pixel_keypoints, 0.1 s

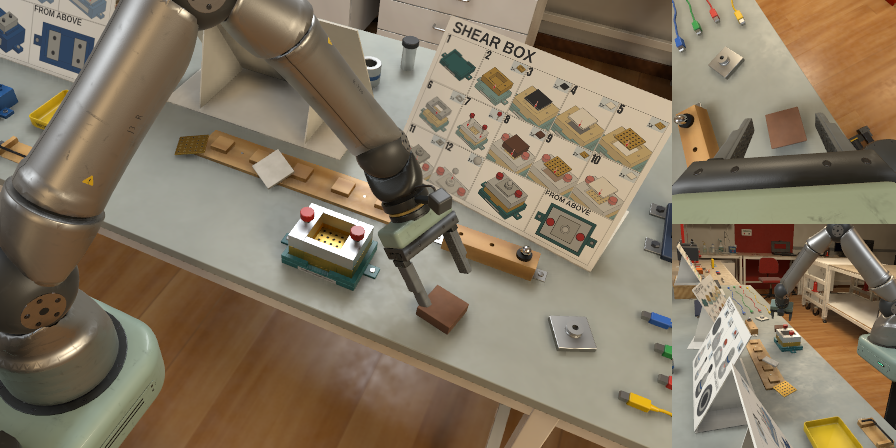R 162 87 928, 43 86 28, -75 51 -43, 80. Base. Camera 802, 5 -69 -73

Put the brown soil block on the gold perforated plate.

R573494509624563517588622505
